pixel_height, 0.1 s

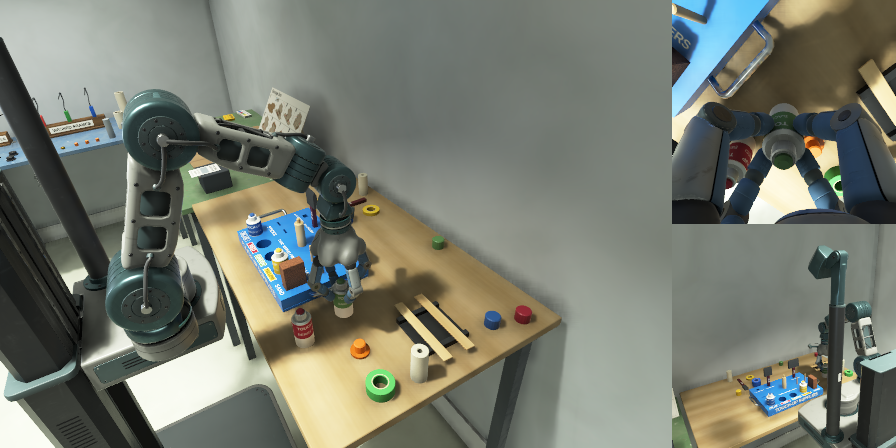R -33 572 647, 0 100 0, 49 0 -87, 35, tips 0 -27 156, 26 0 157, 0 28 156, -28 0 156. Base. Camera 676, -4 53 85, 100 8 0

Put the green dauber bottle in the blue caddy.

R340282119500500500486t500512495i480500491m500480491r519500491 B500500500
